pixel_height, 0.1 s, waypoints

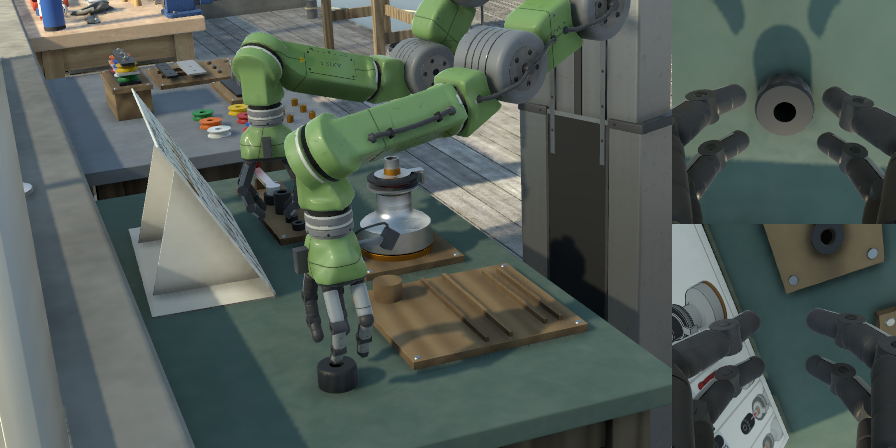R -149 609 1775, 0 100 0, 100 0 2, 30, tips 18 -23 146, 18 23 146, -18 23 146, -18 -22 146. L -41 624 1283, 1 100 1, 35 0 -94, 50, tips 18 33 146, 18 -33 146, -18 -33 147, -18 33 147. Base. Camera 686, -3 34 94, 100 7 0

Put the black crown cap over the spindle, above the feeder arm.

R274206078500499500501t501499500i500501500m500499500r500500500 L339342059499501501501t500500500i500500500m500501499r500499499 B499500500
